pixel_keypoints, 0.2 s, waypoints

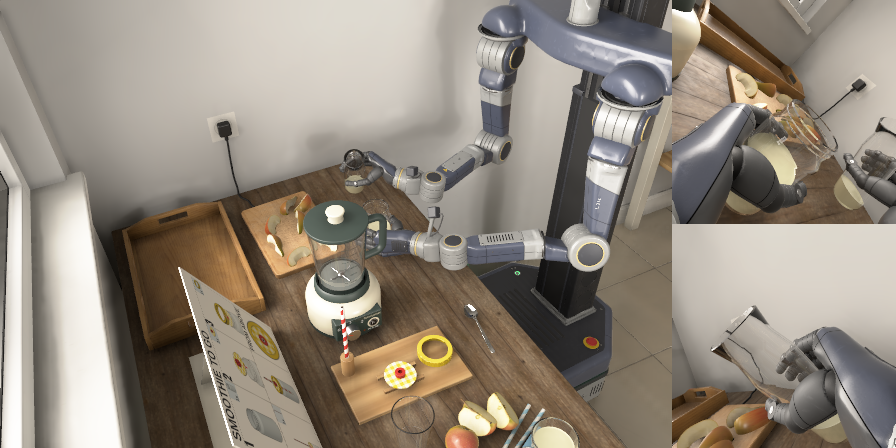R 29 -137 1664, -93 34 12, -30 -91 28, 30, tips 16 21 123, 22 66 124, 4 67 125, -13 72 121, -27 82 110. L 99 -7 1570, -37 -45 81, 92 -29 26, 57, tips 16 -12 124, 21 -84 124, 4 -83 125, -13 -87 122, -27 -94 108. Base. Camera 1067, -7 -77 -64

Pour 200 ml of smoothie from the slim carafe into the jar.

R545393519506424519503408519t504539486i499478493m500489496r501495499l500500500 L557527500548489499526500501t502455487i500523497m500515497r500506499l500503501
